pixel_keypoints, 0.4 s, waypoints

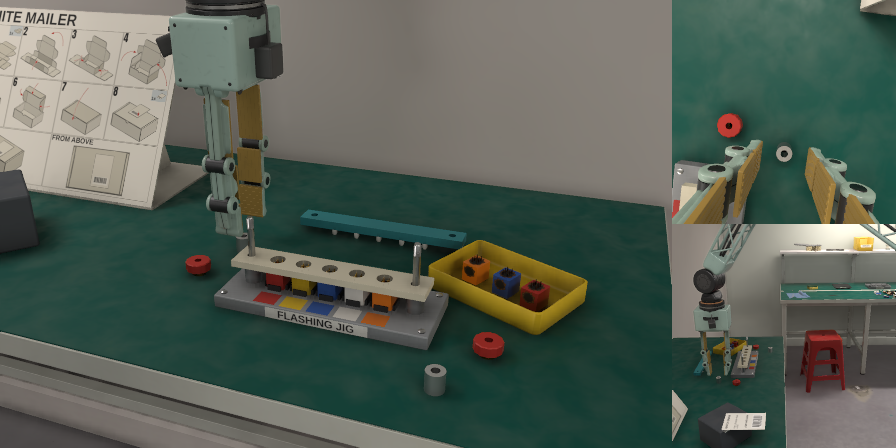R -120 -22 889, 1 91 42, 36 -39 85, 52. Camera 416, -1 -91 -42

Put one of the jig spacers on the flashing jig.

R401375516394525516419492515
